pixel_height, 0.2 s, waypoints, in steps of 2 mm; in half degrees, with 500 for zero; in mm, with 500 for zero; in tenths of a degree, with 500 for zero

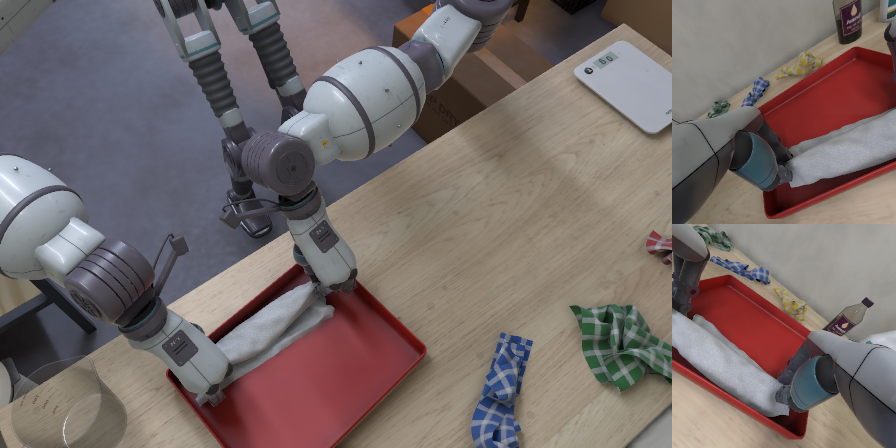R -196 901 252, -3 100 4, 71 6 -70, 0, tips 21 48 154, 31 64 155, 6 59 153. L -23 898 404, -4 100 5, -73 -6 68, 0, tips 20 -44 154, 31 -61 155, 6 -61 154. Base. Camera 1790, 0 87 50, 100 0 0

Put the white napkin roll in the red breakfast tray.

R210374445504501503500t504537483i497474488m501492496 L324285446503501503500t506462484i497523489m500510495 B500500500
